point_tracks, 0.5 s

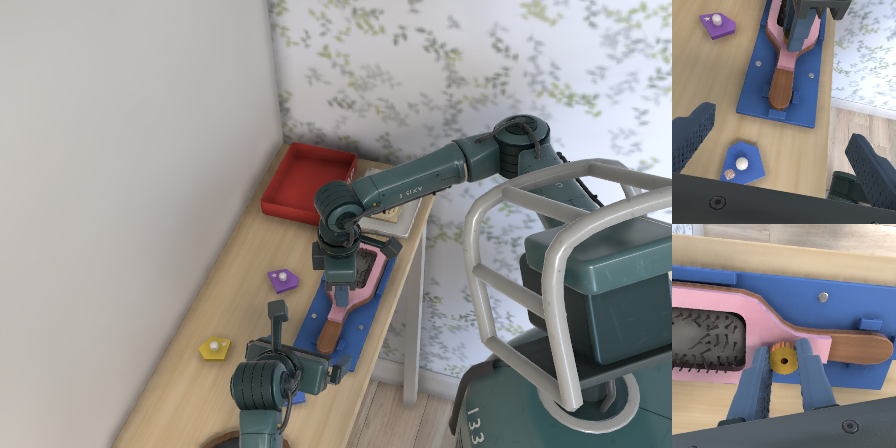R 10 116 1422, 3 68 73, 0 73 -68, 21. L -43 193 1271, 26 -6 97, 95 22 -24, 110. Base. Camera 1170, -4 -68 -73
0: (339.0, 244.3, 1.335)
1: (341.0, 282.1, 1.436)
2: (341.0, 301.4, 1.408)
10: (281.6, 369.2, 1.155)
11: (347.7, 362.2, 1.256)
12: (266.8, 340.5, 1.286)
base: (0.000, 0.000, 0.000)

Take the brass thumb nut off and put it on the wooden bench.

0: (328.4, 225.6, 1.339)
1: (332.9, 269.7, 1.433)
2: (329.4, 278.5, 1.420)
10: (293.8, 343.3, 1.190)
11: (343.7, 335.0, 1.296)
12: (291.1, 321.3, 1.316)
